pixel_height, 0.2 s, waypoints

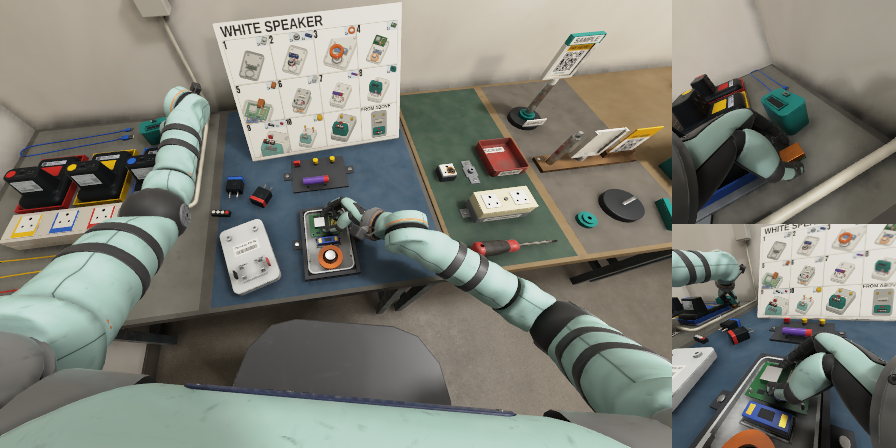R -31 513 278, -76 65 -9, -11 0 99, 12, tips 13 23 104, 13 58 105, 5 37 59. L -438 525 564, -5 89 45, 99 0 13, 18, tips 13 -18 104, 13 -61 105, 5 -37 62. Base. Head 4 54. Camera 540, -1 88 47, 100 1 0

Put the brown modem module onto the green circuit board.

R324219033500499501498t500500500i500499500m500500501 L185136014500501500491t500492500i500509500m500500499 B500500500
